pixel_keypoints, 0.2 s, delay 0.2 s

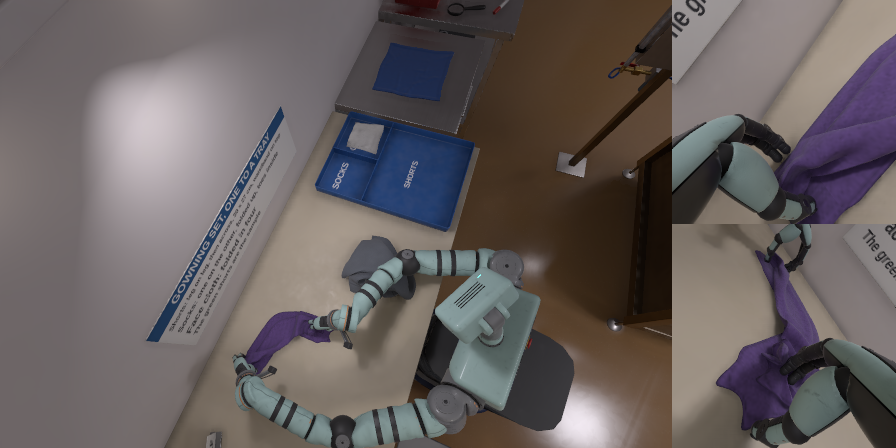R -41 368 1152, 10 39 92, -99 -2 11, 53, tips 13 8 104, 17 75 104, 3 72 105. L -306 492 1128, 5 35 93, 78 57 -26, 49, tips 13 -9 104, 18 -70 105, 4 -70 105. Base. Camera 1213, -10 -38 -92

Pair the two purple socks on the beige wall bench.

R483646498496652499479650498t500500500i501498501m500495501 L401710498421719497405696500t500501500i500499500m500500500
